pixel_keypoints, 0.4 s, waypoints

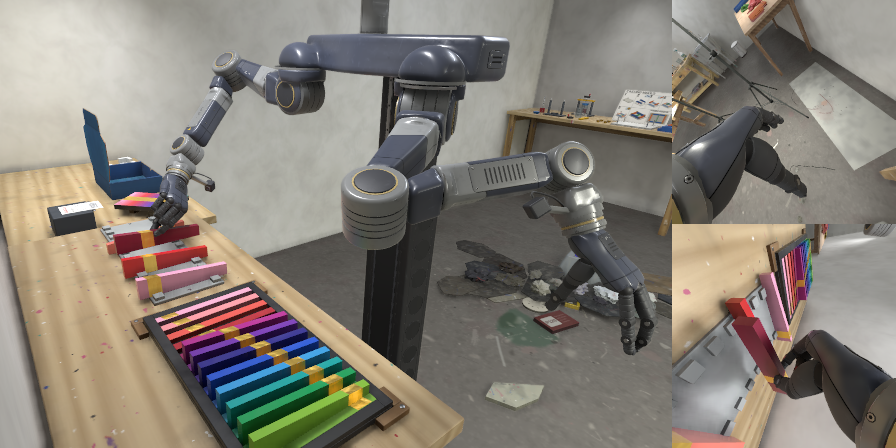R -441 14 1052, -58 80 -14, 62 32 -72, 1, tips 15 36 124, 16 60 125, 7 44 67, -9 40 60, -21 40 54. L 380 149 641, -9 92 39, -59 -36 72, 96, tips 15 12 123, 21 -106 124, 4 -106 125, -13 -107 122, -28 -104 102. Base. Camera 1371, 3 -92 -38

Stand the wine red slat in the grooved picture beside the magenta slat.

R354444449321504446323506451t501510496i502490497m500501496r499502496l500501497 L778540500 B500500500
